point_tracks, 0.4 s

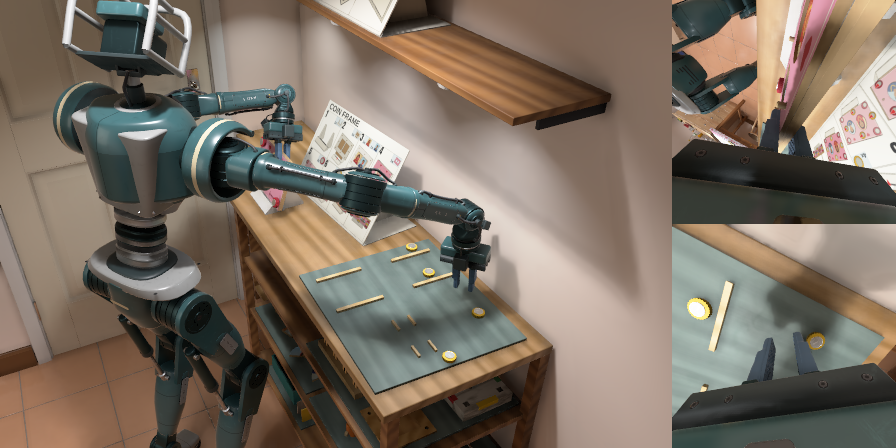R 317 148 1600, 8 81 58, 89 21 -41, 26. L -161 -180 1950, -2 100 -2, 86 3 51, 12. Base. Camera 1879, -1 -83 -55
0: (464.7, 244.5, 1.531)
1: (454.0, 280.7, 1.610)
2: (472.1, 285.3, 1.591)
10: (282.2, 123.7, 1.952)
11: (286.3, 163.7, 1.958)
12: (276.6, 163.0, 1.942)
base: (0.000, 0.000, 0.000)

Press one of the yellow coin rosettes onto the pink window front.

0: (484.0, 258.3, 1.503)
1: (469.5, 294.7, 1.580)
2: (487.4, 301.3, 1.558)
10: (282.1, 126.1, 1.957)
11: (284.3, 165.9, 1.959)
12: (278.3, 165.4, 1.949)
